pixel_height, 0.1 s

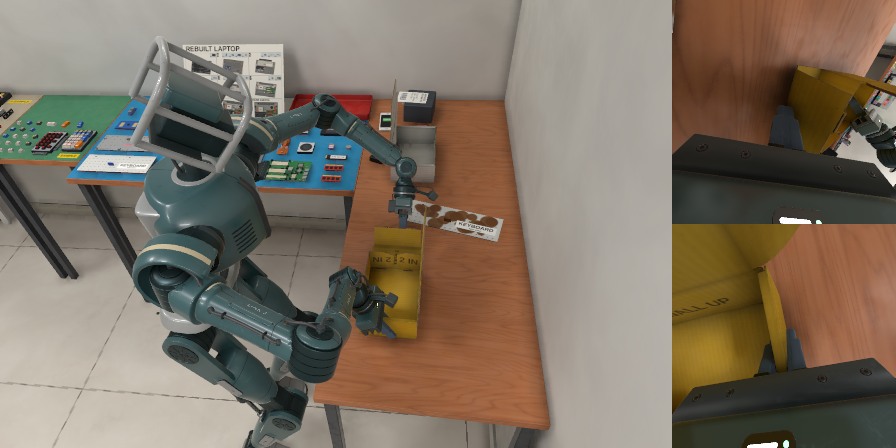R 51 1078 706, 50 86 -9, -17 0 -98, 9. L 108 1071 1016, -11 72 -69, -11 -70 -71, 0. Base. Camera 1099, -6 70 71, 100 8 0

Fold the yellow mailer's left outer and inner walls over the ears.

R391331012501499497491 L400237049499501501501
